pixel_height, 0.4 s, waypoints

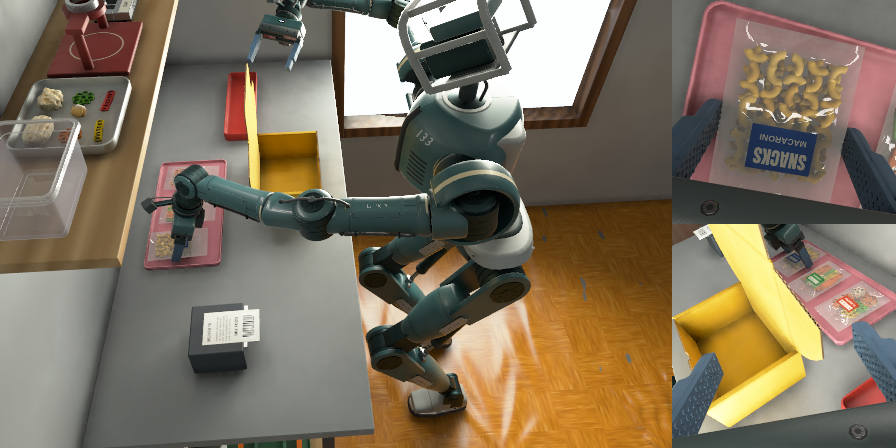R -171 865 1350, -32 46 -83, -93 -1 36, 97. L -382 1096 926, -34 94 -3, -11 -1 99, 88. Base. Camera 1117, 0 74 67, 100 0 0

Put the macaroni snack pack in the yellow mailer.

R269060251500500500499 L177241021500500500496 B500500500
